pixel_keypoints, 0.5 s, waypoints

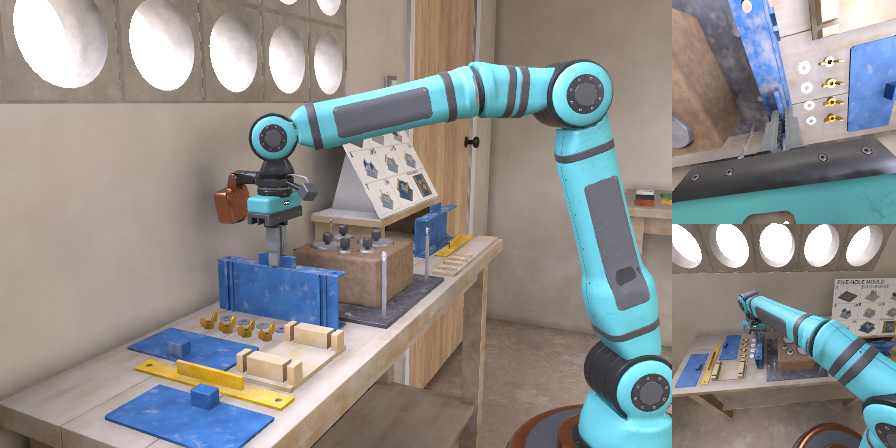R -109 64 1085, 1 98 20, -47 18 -86, 6. Camera 385, -1 -98 -20

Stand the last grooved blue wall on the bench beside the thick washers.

R439457500447548508434556492
